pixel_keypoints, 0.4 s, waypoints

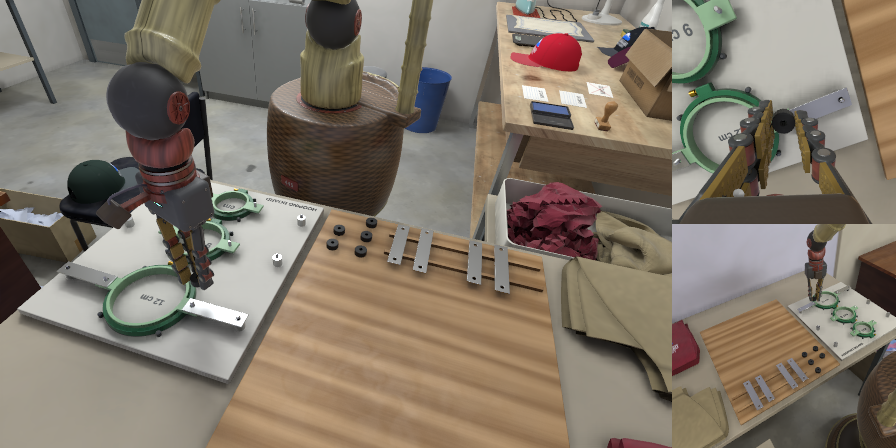R -218 76 611, -4 76 64, 80 41 -44, 23. Base. Camera 559, 4 -77 -64

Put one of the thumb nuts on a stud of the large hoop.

R336511509345588503360605509 B500500500
